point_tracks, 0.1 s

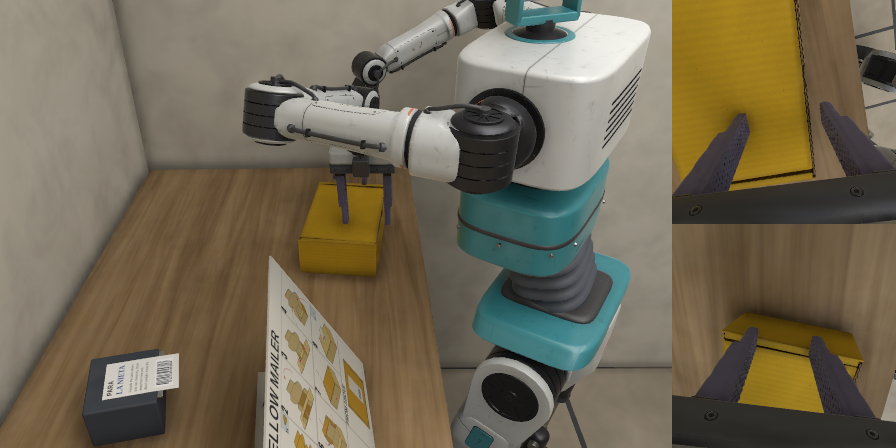R 34 -113 1485, -14 86 49, 98 19 -5, 56. L 65 -15 1336, 8 83 56, 99 1 -16, 78. Base. Camera 804, -3 -84 -54
0: (357.8, 127.2, 1.427)
1: (333.7, 171.8, 1.487)
2: (365.6, 177.9, 1.483)
10: (362.4, 166.3, 1.269)
11: (388.7, 216.0, 1.329)
12: (342.9, 215.7, 1.344)
base: (0.000, 0.000, 0.000)

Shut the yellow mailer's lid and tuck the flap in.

0: (357.9, 130.1, 1.431)
1: (333.2, 174.0, 1.491)
2: (364.8, 180.5, 1.488)
10: (361.6, 167.4, 1.272)
11: (388.9, 216.7, 1.330)
12: (343.2, 217.1, 1.347)
